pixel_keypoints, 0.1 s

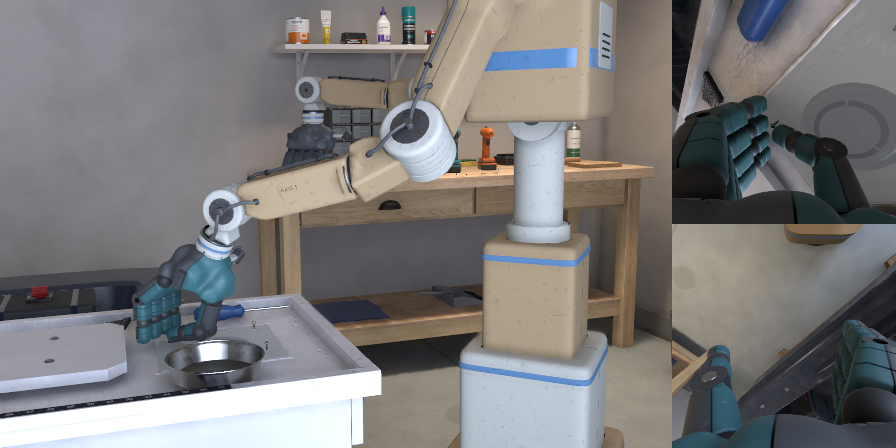R -59 -94 2014, 2 99 16, -46 15 -87, 156, tips 0 -96 181, 43 93 184, 14 93 184, -14 93 184, -43 93 184. L -283 196 1312, -41 85 34, 81 51 -29, 5, tips 0 -3 171, 43 -34 184, 14 -34 184, -14 -34 184, -43 -34 184. Camera 415, -2 -99 -16

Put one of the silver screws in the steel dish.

R476381500 L364580501347670500334657501t500500500i500500500m500500500r500500500l500500500
